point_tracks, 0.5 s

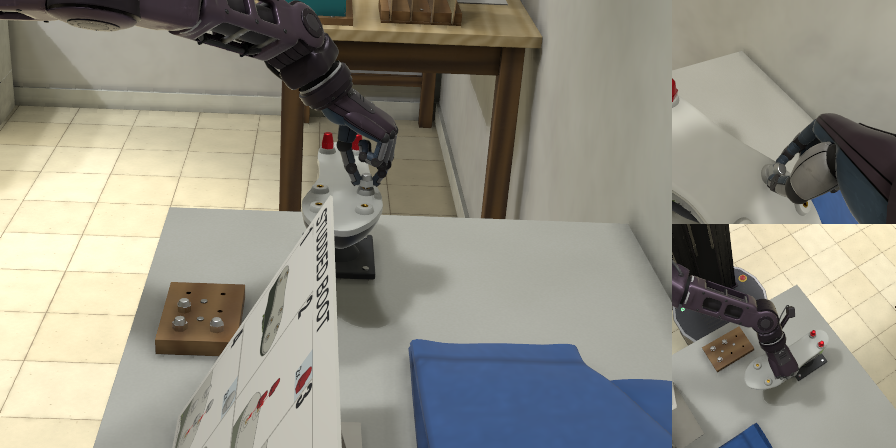R 37 -57 1362, -4 91 42, 100 4 2, 4, tips 13 28 104, 13 51 105, 6 37 55, -8 34 50, -18 33 45. Base. Camera 1499, 4 -90 -43
0: (370.8, 81.4, 1.312)
1: (355.7, 175.6, 1.362)
2: (375.0, 176.3, 1.363)
3: (0.013, 0.028, 0.104)
4: (0.013, 0.051, 0.105)
5: (0.006, 0.037, 0.055)
6: (-0.008, 0.034, 0.050)
7: (-0.018, 0.033, 0.045)
base: (0.000, 0.000, 0.000)

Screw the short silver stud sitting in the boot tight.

0: (370.7, 80.9, 1.312)
1: (352.7, 175.1, 1.362)
2: (377.9, 176.0, 1.363)
3: (0.009, 0.024, 0.104)
4: (0.016, 0.056, 0.105)
5: (0.006, 0.037, 0.057)
6: (-0.008, 0.033, 0.052)
7: (-0.018, 0.033, 0.046)
